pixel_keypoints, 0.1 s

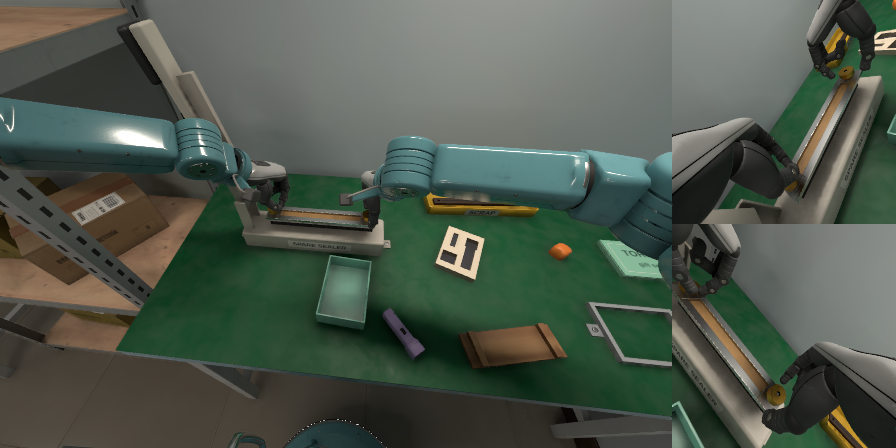R 73 -24 561, -1 66 75, -9 -75 66, 27, tips 15 18 124, 15 76 126, 6 44 74. L -132 -41 574, 2 66 75, -50 66 -57, 0, tips 23 -42 119, 18 -56 124, 6 -45 62. Base. Camera 514, 0 -66 -75

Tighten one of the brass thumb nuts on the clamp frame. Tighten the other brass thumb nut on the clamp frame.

R538416501533492505530473497t500499500i500500500m500500500 L426405508433478500442465513t490519503i500493500m500500502 B500500500
